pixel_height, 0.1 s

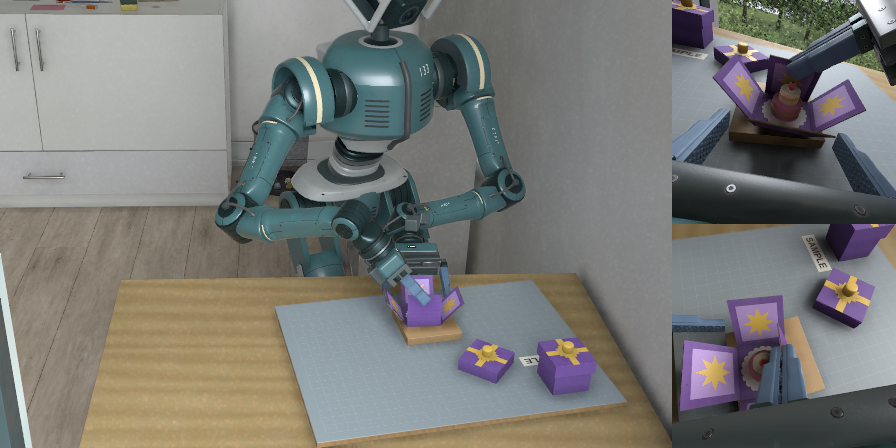R 190 968 1536, 68 73 -11, 9 -23 -97, 0. L 188 1008 1613, 8 30 -95, -100 -1 -9, 110. Base. Camera 1054, 1 47 88, 100 -2 0

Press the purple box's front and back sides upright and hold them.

R422297085501500501499 L418298045498500500500
